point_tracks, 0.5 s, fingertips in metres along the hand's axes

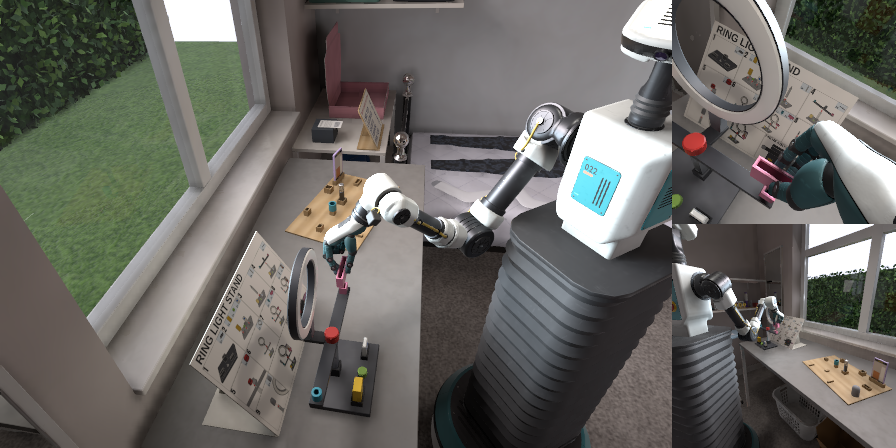R 13 111 1070, 5 92 38, -99 1 11, 11, tips 15 31 126, 20 58 127, 0 56 125, -10 40 66, -21 39 59. Base. Camera 1002, -4 -78 -63
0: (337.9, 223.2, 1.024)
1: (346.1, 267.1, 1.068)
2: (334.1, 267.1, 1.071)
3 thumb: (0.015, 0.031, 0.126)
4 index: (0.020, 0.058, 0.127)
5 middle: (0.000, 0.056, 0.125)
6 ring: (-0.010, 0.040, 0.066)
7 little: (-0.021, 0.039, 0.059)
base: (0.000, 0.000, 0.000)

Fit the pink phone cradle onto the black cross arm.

0: (338.6, 225.0, 1.037)
1: (344.2, 269.4, 1.076)
2: (336.4, 269.4, 1.078)
3 thumb: (0.015, 0.062, 0.115)
4 index: (0.020, 0.045, 0.122)
5 middle: (0.005, 0.040, 0.116)
7 little: (-0.022, 0.040, 0.059)
